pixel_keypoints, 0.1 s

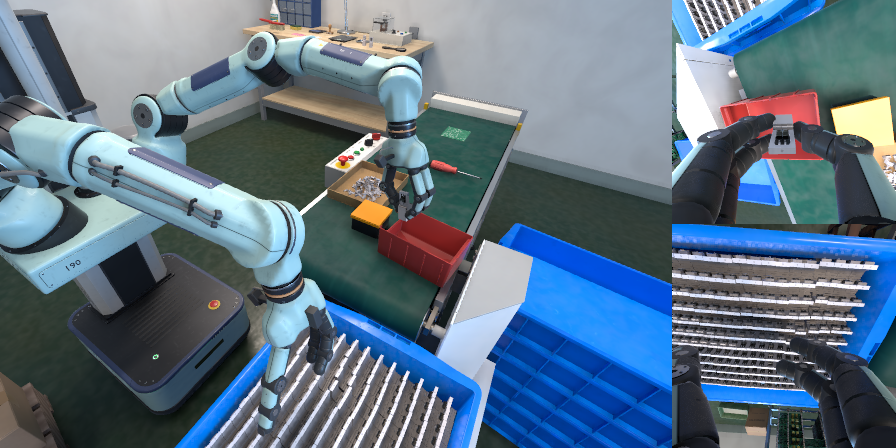R -42 247 563, 18 85 50, 52 -52 68, 102, tips 0 -116 162, 15 16 178, -15 0 171. L 171 -41 783, 15 86 48, -67 -27 69, 17, tips 0 20 176, 15 -19 178, -15 -20 178. Camera 1381, 3 -77 -64

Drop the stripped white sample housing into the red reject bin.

R454631486449749487490665489t500501500i500501500m500500500 L578417527577484515586486530t500477490i500517494m500517494
